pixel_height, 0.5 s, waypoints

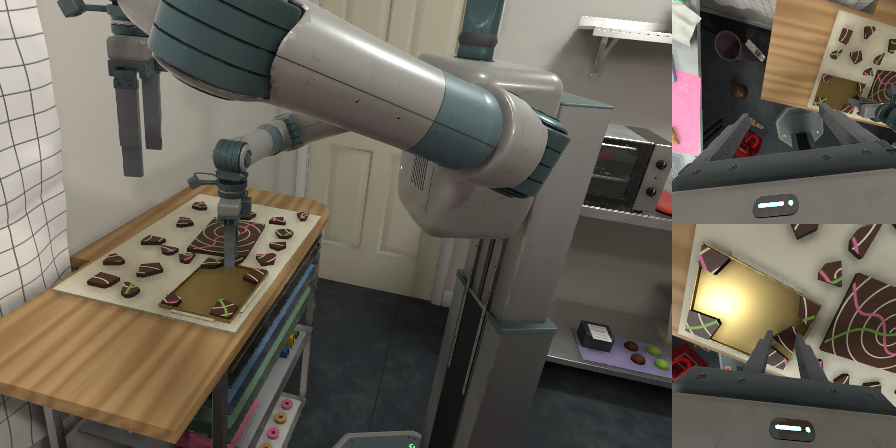R -202 576 1060, 0 100 1, -7 -1 100, 41. L -265 222 708, 0 100 0, -14 0 99, 128. Base. Camera 634, 4 40 92, 100 -10 0

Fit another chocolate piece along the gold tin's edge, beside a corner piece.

R234284053500470500496 L143153413500500500500 B500500500
